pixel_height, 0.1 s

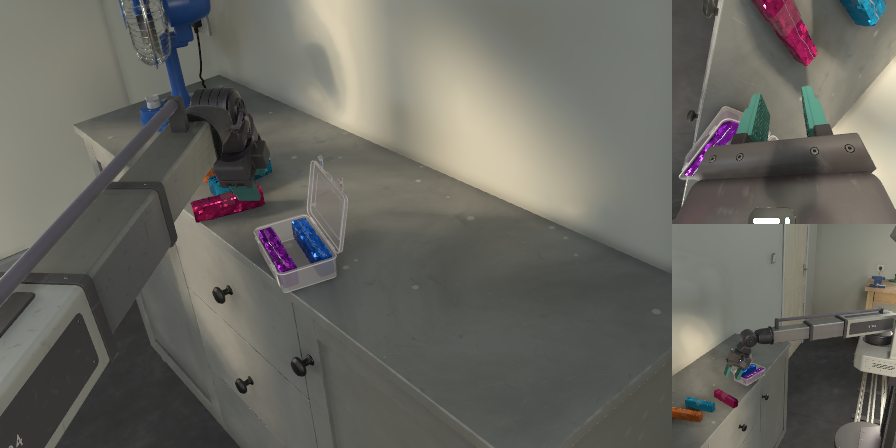R -204 555 1042, 8 90 43, 15 -44 89, 42. Base. Camera 644, -6 53 85, 99 10 0

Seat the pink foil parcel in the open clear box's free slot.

R243182081487486502500 B500500500
